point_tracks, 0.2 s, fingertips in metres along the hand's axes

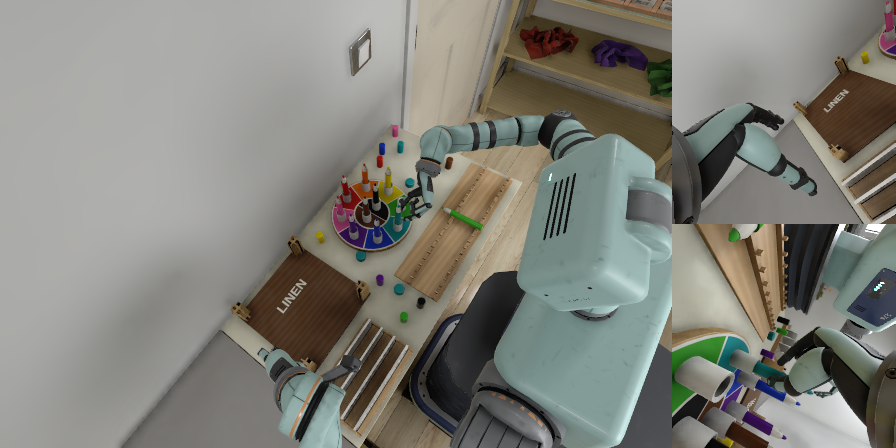R 182 -30 967, -71 59 40, 39 79 -48, 10, tips 13 24 104, 13 55 105, 6 38 53. L -77 260 646, 12 47 87, 80 48 -37, 81, tips 13 10 103, 18 -89 104, 3 -90 105. Base. Camera 1684, -12 -47 -87
0: (440.3, 183.5, 0.919)
1: (400.7, 207.4, 0.974)
2: (406.1, 216.2, 0.960)
3 thumb: (0.013, 0.024, 0.104)
4 index: (0.013, 0.055, 0.105)
5 middle: (0.006, 0.038, 0.053)
10: (273.5, 359.1, 0.541)
11: (313.5, 387.0, 0.628)
12: (271.1, 351.6, 0.665)
13 thumb: (0.013, 0.010, 0.103)
14 index: (0.018, -0.089, 0.104)
15 middle: (0.003, -0.090, 0.105)
base: (0.000, 0.000, 0.000)

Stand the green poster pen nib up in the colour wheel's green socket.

0: (447.5, 176.5, 0.899)
1: (407.1, 200.2, 0.964)
2: (414.2, 212.2, 0.943)
3 thumb: (0.013, 0.016, 0.104)
4 index: (0.013, 0.063, 0.105)
5 middle: (0.006, 0.038, 0.058)
10: (273.6, 359.0, 0.541)
11: (313.6, 386.9, 0.628)
12: (271.1, 351.5, 0.665)
